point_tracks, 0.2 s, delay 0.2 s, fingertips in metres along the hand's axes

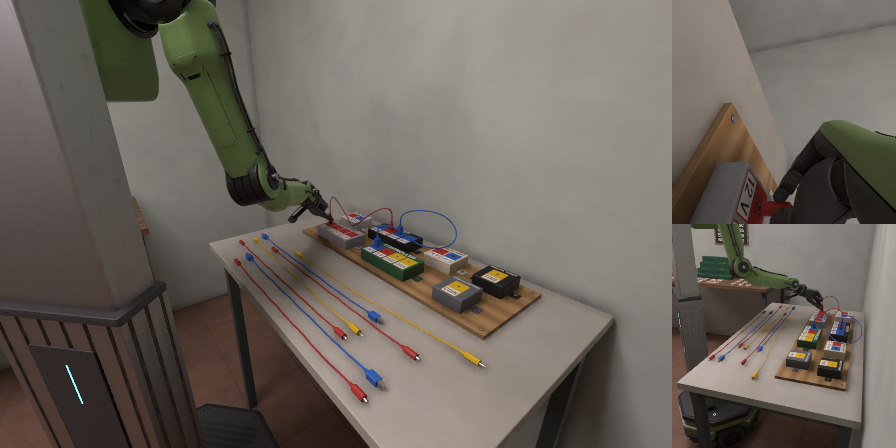R -28 -23 1139, 64 52 57, -39 -42 82, 1, tips 11 35 125, 17 57 127, 6 45 63, -10 38 58. Base. Camera 1258, -2 -93 -36
0: (304.0, 197.8, 1.071)
1: (328.2, 217.7, 1.130)
2: (326.1, 215.3, 1.148)
3 thumb: (0.011, 0.035, 0.125)
4 index: (0.017, 0.057, 0.127)
5 middle: (0.006, 0.045, 0.063)
6 ring: (-0.010, 0.038, 0.058)
base: (0.000, 0.000, 0.000)

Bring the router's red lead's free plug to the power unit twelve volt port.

0: (303.9, 196.2, 1.072)
1: (328.7, 216.6, 1.127)
2: (325.9, 213.8, 1.150)
3 thumb: (0.012, 0.030, 0.124)
4 index: (0.017, 0.062, 0.126)
6 ring: (-0.010, 0.038, 0.059)
